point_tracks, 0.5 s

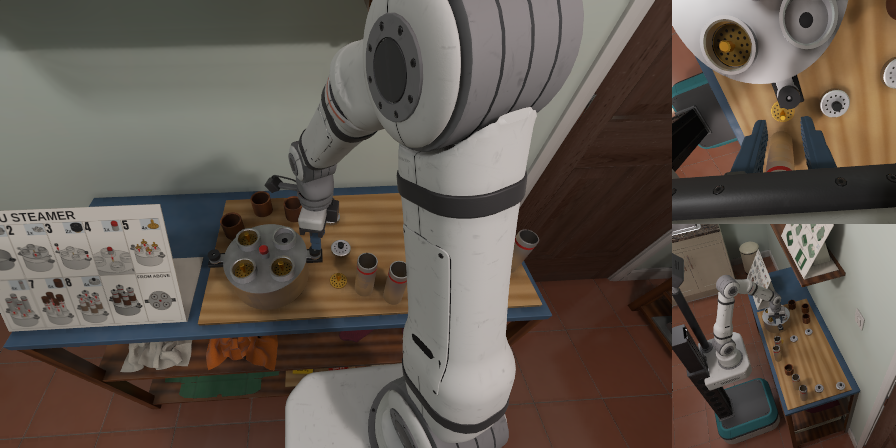R -40 30 717, 0 64 77, 17 -76 63, 32. Base. Camera 753, 0 -64 -77
0: (314.9, 199.4, 0.625)
1: (314.9, 245.5, 0.701)
2: (319.6, 227.5, 0.734)
base: (0.000, 0.000, 0.000)

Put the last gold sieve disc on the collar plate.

0: (337.7, 230.8, 0.682)
1: (341.5, 269.9, 0.758)
2: (333.4, 253.2, 0.789)
